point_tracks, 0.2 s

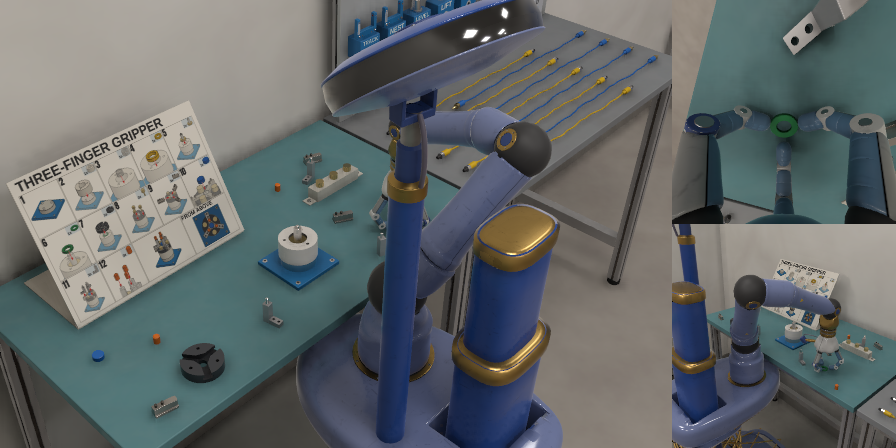R 141 4 1917, -1 79 61, -75 -40 52, 34, tips 0 -25 132, 22 13 132, -22 12 132. Base. Camera 1170, 1 -80 -61
0: (402.5, 179.8, 1.844)
1: (409.4, 230.1, 1.903)
2: (389.6, 220.0, 1.931)
3: (0.000, -0.025, 0.132)
4: (0.022, 0.013, 0.132)
5: (-0.022, 0.012, 0.132)
base: (0.000, 0.000, 0.000)

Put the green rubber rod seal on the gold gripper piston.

0: (402.3, 182.0, 1.847)
1: (409.1, 232.1, 1.907)
2: (389.5, 222.0, 1.935)
3: (0.000, -0.024, 0.132)
4: (0.021, 0.013, 0.132)
5: (-0.021, 0.012, 0.132)
